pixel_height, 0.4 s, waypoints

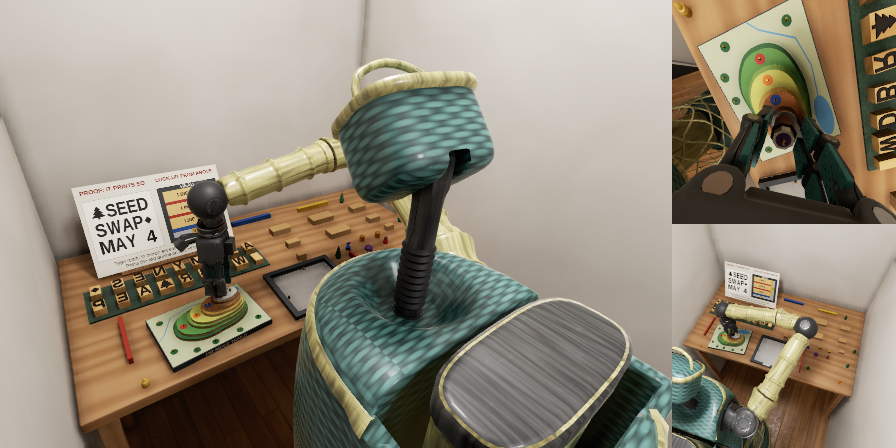R -266 618 775, 0 100 0, -2 0 100, 38. Base. Camera 740, 2 49 87, 100 -5 0

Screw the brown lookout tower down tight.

R217282122500465500476 B500500500
